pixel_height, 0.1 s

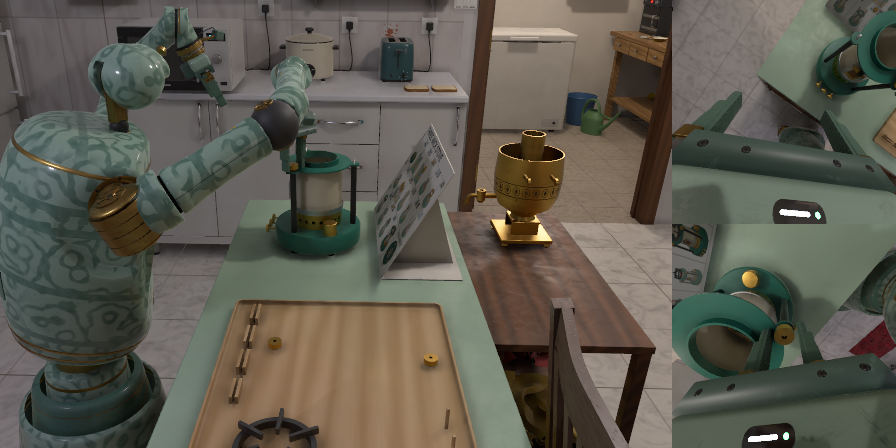R -99 472 1407, 0 100 0, -74 0 -67, 34. L -314 359 1630, 39 91 16, 38 0 -93, 110. Base. Camera 705, 0 41 91, 100 -1 0

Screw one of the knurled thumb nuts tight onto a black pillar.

R292163233500448500500 L216096346 B500500500
